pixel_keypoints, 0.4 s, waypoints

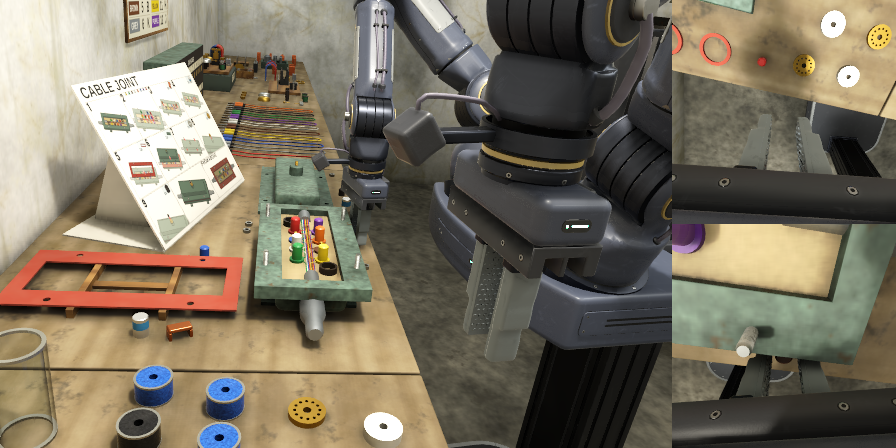R 41 21 1031, -10 92 38, -32 -39 86, 23. L 113 77 395, -9 92 38, -24 -39 89, 23. Base. Camera 427, 9 -92 -38

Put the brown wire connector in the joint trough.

R528422499524517506519509492 L689422500 B500500500
